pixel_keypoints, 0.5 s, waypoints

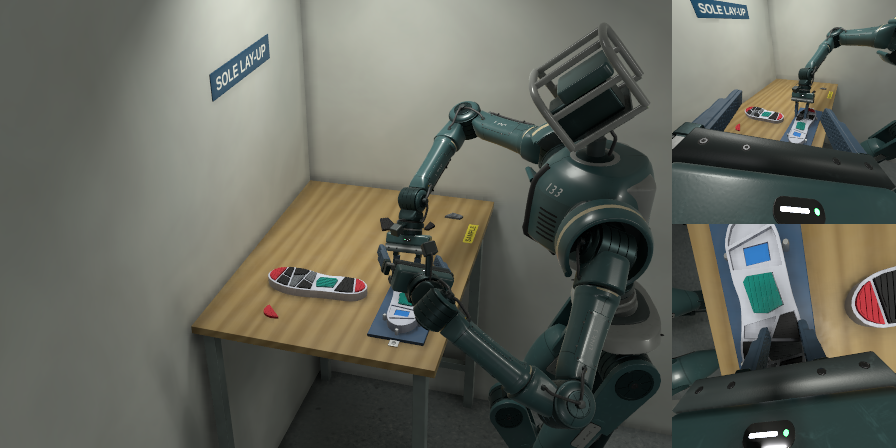R 177 145 2053, -9 99 6, -96 -10 27, 39. L 148 66 1600, -13 -41 90, 96 19 23, 110. Base. Camera 1179, -4 -87 -49

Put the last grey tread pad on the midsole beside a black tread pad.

R574506500581578499556573501
